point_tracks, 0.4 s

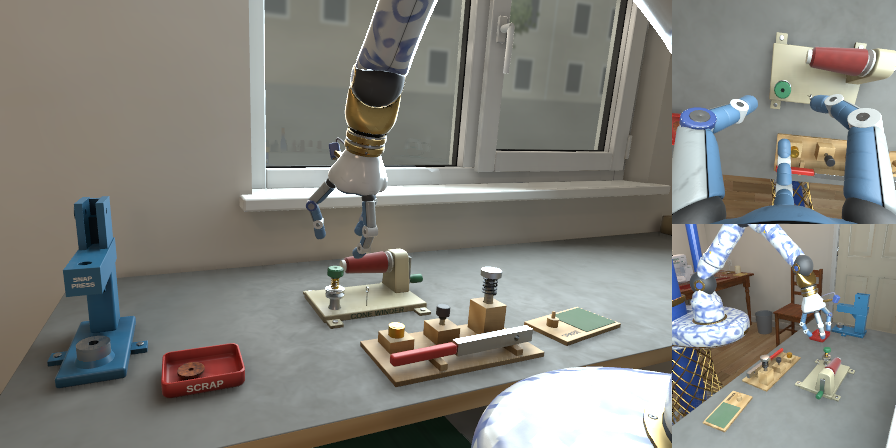R 17 20 708, -16 87 46, 98 18 0, 68, tips 0 -42 146, 36 21 147, -36 21 146. Base. Camera 325, 3 -98 -22
0: (359.0, 167.3, 0.653)
1: (319.3, 230.4, 0.708)
2: (371.8, 239.9, 0.709)
3: (0.000, -0.042, 0.146)
4: (0.036, 0.021, 0.147)
5: (-0.036, 0.021, 0.146)
base: (0.000, 0.000, 0.000)

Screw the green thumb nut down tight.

0: (390.6, 172.5, 0.585)
1: (336.6, 236.2, 0.642)
2: (386.3, 231.4, 0.683)
3: (0.000, -0.043, 0.146)
4: (0.037, 0.022, 0.147)
5: (-0.037, 0.022, 0.146)
